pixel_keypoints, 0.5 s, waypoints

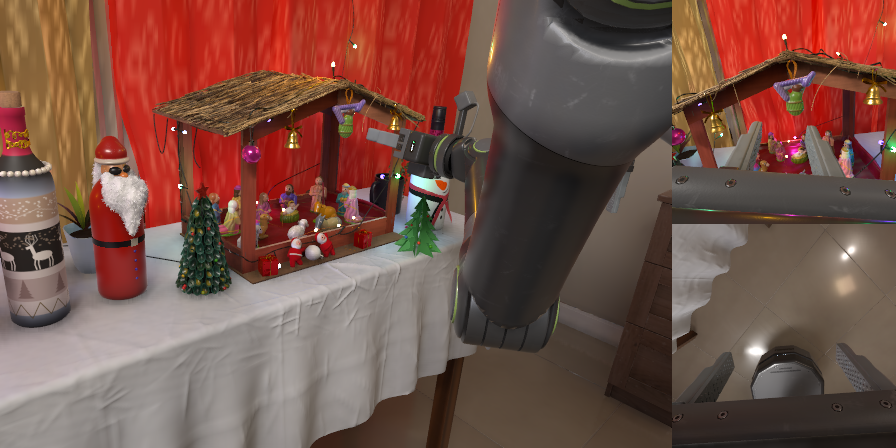R 413 -37 837, -7 94 33, 100 8 -3, 110. L 85 -152 859, -67 -32 67, 70 2 71, 46. Camera 1170, 7 -94 -33

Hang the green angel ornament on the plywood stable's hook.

done
